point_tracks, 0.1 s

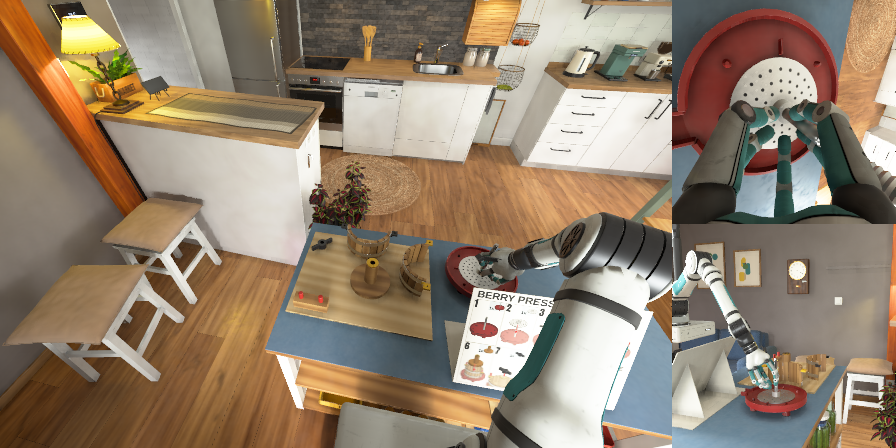R 548 159 968, -4 31 95, 89 -42 17, 31, tips 0 -23 147, 23 -7 147, 14 21 148, -13 19 147, -20 -6 146. Base. Camera 877, 0 -73 -69
0: (509.6, 261.5, 0.854)
1: (482.0, 270.6, 0.964)
2: (493.3, 264.3, 0.972)
3: (0.000, -0.023, 0.147)
4: (0.023, -0.007, 0.147)
5: (0.014, 0.021, 0.148)
6: (-0.013, 0.019, 0.147)
7: (-0.020, -0.006, 0.146)
base: (0.000, 0.000, 0.000)

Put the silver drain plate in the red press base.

0: (517.6, 259.4, 0.819)
1: (486.0, 270.2, 0.927)
2: (501.5, 261.4, 0.939)
3: (0.000, -0.032, 0.147)
4: (0.033, -0.010, 0.147)
5: (0.021, 0.029, 0.146)
6: (-0.019, 0.026, 0.147)
7: (-0.031, -0.010, 0.146)
